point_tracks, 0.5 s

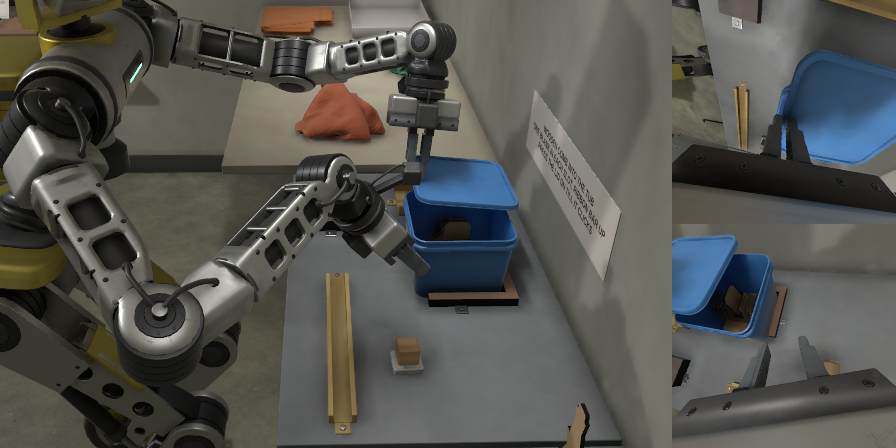R 109 48 1023, 58 50 64, 41 51 -76, 40. L 132 -88 1177, -9 96 25, 99 8 7, 8. Base. Camera 716, 0 -85 -53
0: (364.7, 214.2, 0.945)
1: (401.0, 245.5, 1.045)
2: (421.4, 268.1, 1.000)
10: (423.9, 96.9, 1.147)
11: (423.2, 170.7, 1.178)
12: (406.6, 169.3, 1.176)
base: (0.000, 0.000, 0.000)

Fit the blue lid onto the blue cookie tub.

0: (336.0, 255.9, 0.924)
1: (376.5, 273.2, 1.029)
2: (401.5, 294.8, 0.986)
10: (431.6, 109.2, 1.092)
11: (425.7, 185.9, 1.125)
12: (409.6, 183.8, 1.122)
